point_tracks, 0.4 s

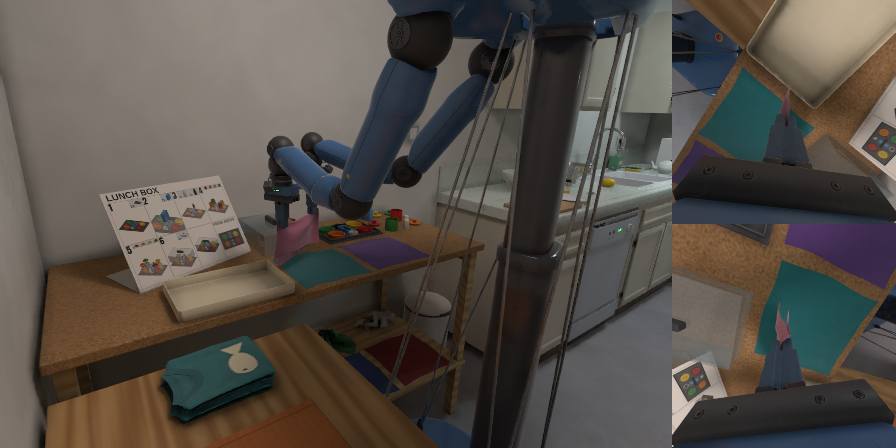R -81 -48 1318, -2 96 29, 89 15 -42, 2. L -161 0 1162, -2 96 30, -89 -15 42, 2. Base. Camera 516, 2 -96 -29
0: (311.2, 174.3, 1.283)
1: (308.5, 208.6, 1.323)
2: (314.1, 209.5, 1.314)
10: (280.7, 183.7, 1.127)
11: (278.6, 222.3, 1.167)
12: (284.6, 223.4, 1.158)
base: (0.000, 0.000, 0.000)

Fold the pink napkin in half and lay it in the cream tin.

0: (312.4, 173.9, 1.284)
1: (309.0, 208.2, 1.325)
2: (315.4, 209.2, 1.314)
10: (282.0, 183.1, 1.128)
11: (279.9, 221.8, 1.167)
12: (285.4, 222.8, 1.159)
base: (0.013, 0.058, 0.091)
